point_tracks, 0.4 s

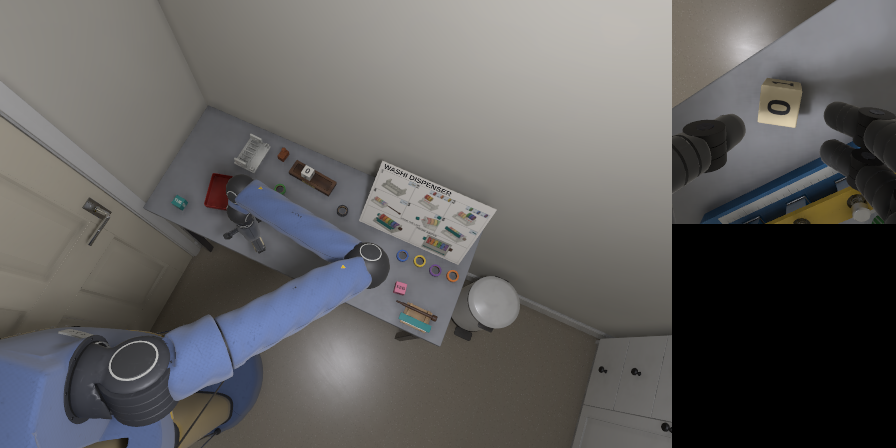R -297 48 1533, -1 33 94, -50 -82 28, 56, tips 0 -40 176, 15 38 178, -15 39 178. Base. Camera 1593, 3 -29 -96
0: (247.3, 225.5, 1.420)
1: (258.1, 244.9, 1.523)
2: (248.8, 227.7, 1.544)
3: (0.000, -0.040, 0.176)
4: (0.015, 0.038, 0.178)
5: (-0.015, 0.039, 0.178)
base: (0.000, 0.000, 0.000)

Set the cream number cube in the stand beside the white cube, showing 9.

0: (244.0, 218.3, 1.429)
1: (259.1, 240.4, 1.521)
2: (245.5, 227.8, 1.549)
3: (0.000, -0.040, 0.177)
